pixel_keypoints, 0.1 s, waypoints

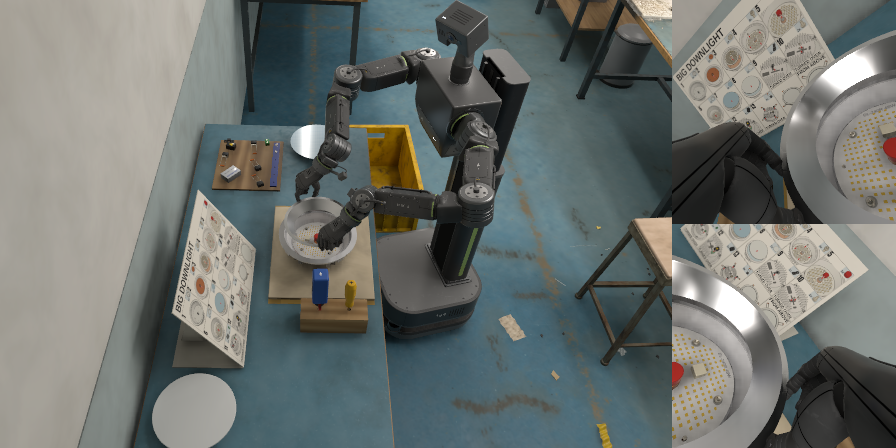R -93 -79 1808, -5 67 74, -94 23 -27, 20, tips 9 16 104, 12 62 105, 5 36 61, -9 34 54, -18 33 49. L -18 64 1682, -5 68 73, 93 -24 28, 20, tips 10 -17 104, 12 -62 105, 5 -37 61, -8 -34 55, -18 -33 49. Base. Camera 1410, 5 -68 -74

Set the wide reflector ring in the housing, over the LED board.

R471432512475471510466474512t504501500i501500501m500500500r500500499l500500501 L494499514497537513488541515t503499500i501502500m500500501r500500501l500500501 B499500499
